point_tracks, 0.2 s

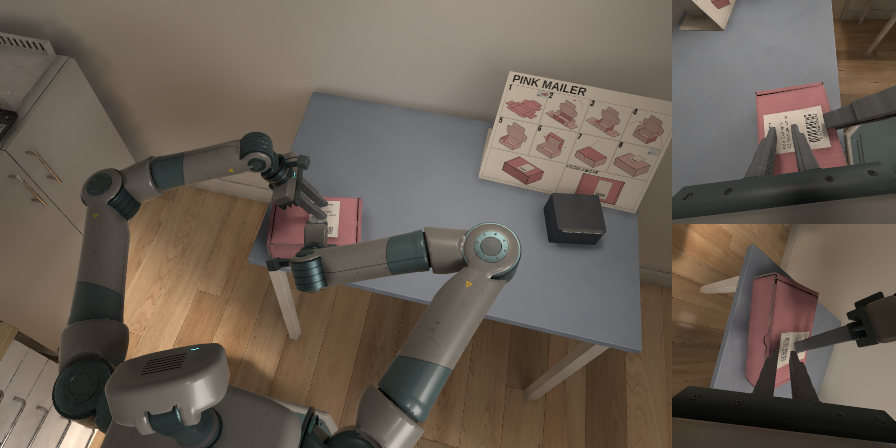R -35 28 1258, 6 -24 97, 2 -97 -24, 20. L -38 -38 1319, 53 46 71, -6 86 -51, 27. Base. Camera 1207, -3 -51 -86
0: (315.8, 249.0, 1.142)
1: (320.3, 242.5, 1.263)
2: (320.5, 226.7, 1.253)
10: (292.6, 183.9, 1.233)
11: (319.6, 216.0, 1.307)
12: (320.9, 200.5, 1.331)
base: (0.000, 0.000, 0.000)

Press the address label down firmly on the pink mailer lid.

0: (322.8, 234.3, 1.098)
1: (323.1, 244.9, 1.221)
2: (324.7, 211.1, 1.213)
10: (292.3, 184.3, 1.220)
11: (319.2, 216.6, 1.295)
12: (320.5, 200.8, 1.318)
